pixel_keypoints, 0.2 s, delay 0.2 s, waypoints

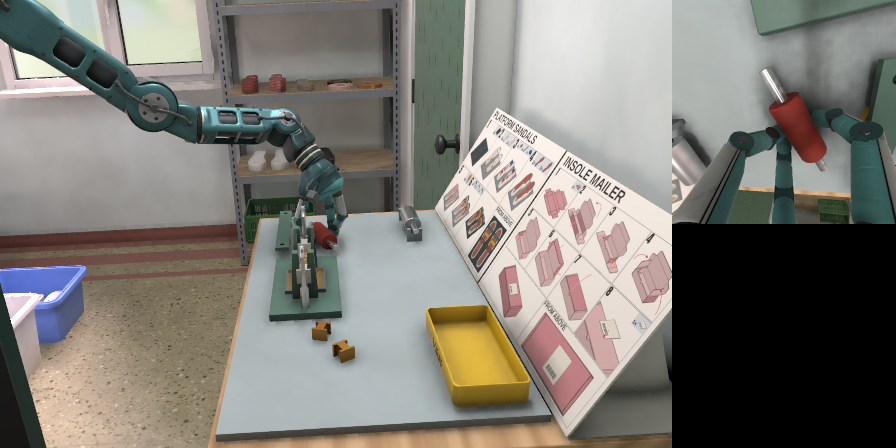R -10 14 1258, 19 89 42, -78 -12 61, 20, tips 0 -5 153, 37 22 152, -6 3 153. Base. Camera 1413, -4 -93 -37

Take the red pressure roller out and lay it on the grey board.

R483432500508512490480506509t500527481i516509500m533481470 B500500500
